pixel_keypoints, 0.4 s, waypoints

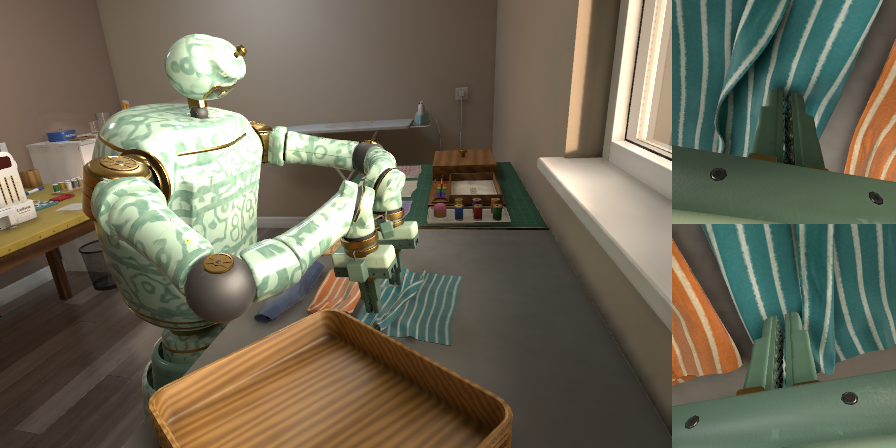R 72 158 841, 21 92 34, 89 -3 -46, 5. L 130 117 943, 15 96 23, -92 5 39, 4. Base. Camera 454, -8 -94 -33

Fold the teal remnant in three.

R526546506529627507544629504 L553509504552587505566587503 B500500500
